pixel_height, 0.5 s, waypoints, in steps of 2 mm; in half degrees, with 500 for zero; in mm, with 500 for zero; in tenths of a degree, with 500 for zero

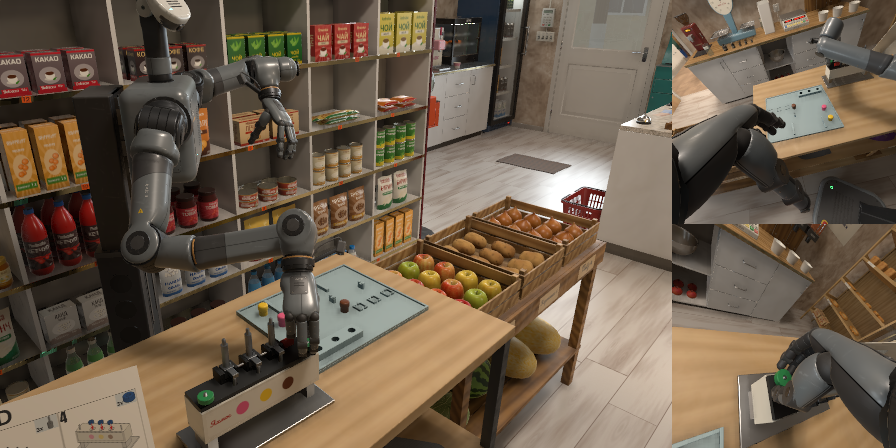R -55 621 861, 0 100 -1, 6 -1 -100, 25, tips 16 27 123, 25 68 124, 6 68 124, -13 42 59. L -194 397 1465, -34 92 -18, -80 -19 57, 96, tips 17 13 122, 29 -106 123, 6 -107 125, -18 -107 121. Base. Camera 1616, 0 40 92, 100 0 0

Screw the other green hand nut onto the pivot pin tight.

R307340498500409500482t502510498i500495500m500494499r500499507 L266146610 B500500500
